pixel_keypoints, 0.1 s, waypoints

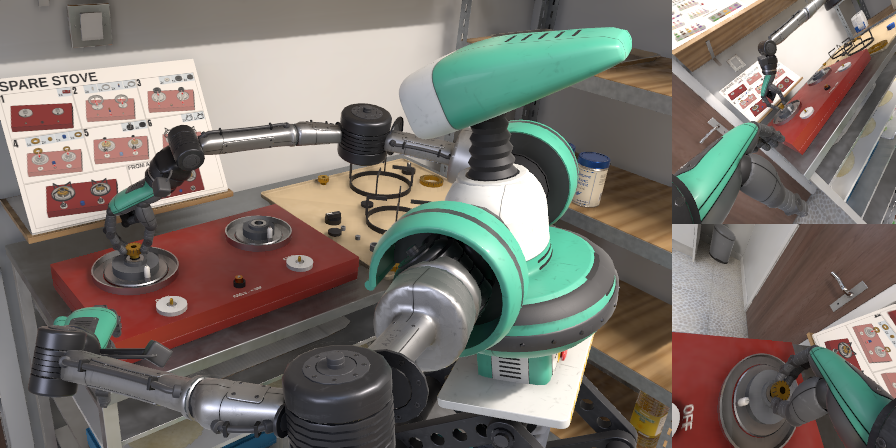R -370 41 1249, -5 87 50, -100 -5 0, 22, tips 15 28 124, 23 64 125, 6 66 125, -10 43 56, -22 42 51. L -316 192 946, -11 65 75, 11 76 -64, 90, tips 15 6 125, 21 -99 126, 4 -99 125, -12 -100 122, -28 -99 104. Base. Camera 729, 5 -89 -44

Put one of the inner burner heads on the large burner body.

R291450503306538502292537503t502517495i499493499m500493498r500500500l501499500 L258633501269759500277653500t500500500i500500500m500500500r500500500l500499500 B500500500
